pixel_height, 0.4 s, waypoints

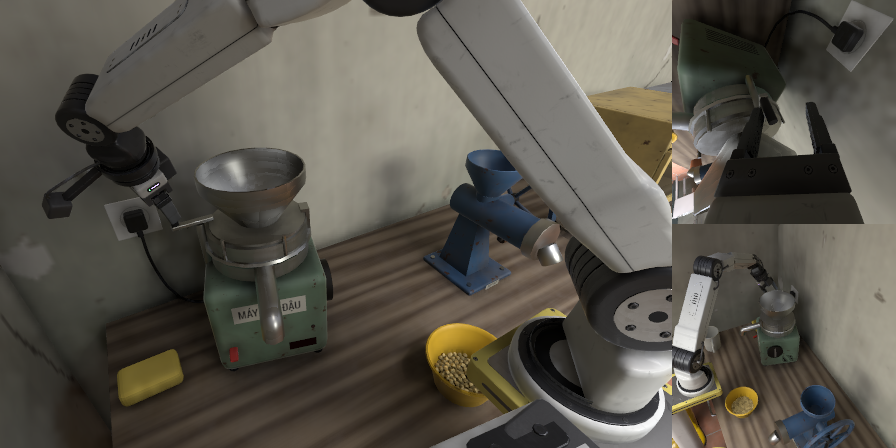R -269 269 473, -6 88 48, -75 -36 56, 48. Camera 587, 0 54 84, 100 0 0

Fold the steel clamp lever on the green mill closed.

R162196318501515512497
